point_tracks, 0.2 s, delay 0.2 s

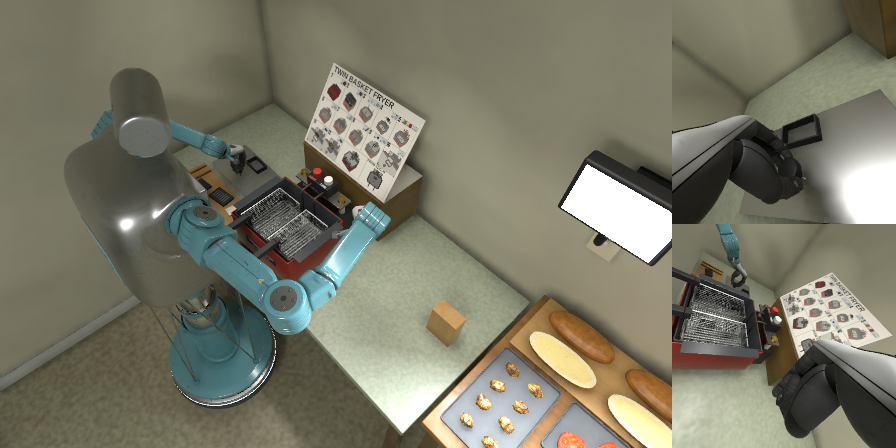R 66 32 1259, 1 62 78, -3 -78 62, 0, tips 21 44 81, 17 48 124, 6 44 75. L -392 -230 1817, 0 62 78, -34 74 -59, 25, tips 16 -26 124, 21 -67 125, 4 -66 125. Base. Camera 2139, -1 -62 -78
0: (360.2, 206.8, 1.165)
1: (358.8, 237.4, 1.252)
2: (358.4, 231.7, 1.265)
3: (0.021, 0.044, 0.081)
4: (0.017, 0.048, 0.124)
5: (0.006, 0.044, 0.075)
10: (233.1, 143.8, 1.723)
11: (235.9, 170.0, 1.804)
12: (241.0, 162.7, 1.830)
13: (0.016, -0.026, 0.124)
14: (0.021, -0.067, 0.125)
15: (0.004, -0.066, 0.125)
base: (0.000, 0.000, 0.000)

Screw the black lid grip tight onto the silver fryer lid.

0: (360.1, 206.7, 1.165)
1: (358.8, 237.4, 1.252)
2: (358.3, 231.7, 1.265)
4: (0.017, 0.048, 0.125)
10: (233.8, 147.1, 1.736)
11: (237.3, 171.8, 1.821)
12: (240.8, 166.8, 1.839)
13: (0.018, -0.050, 0.117)
14: (0.020, -0.051, 0.120)
15: (0.004, -0.059, 0.122)
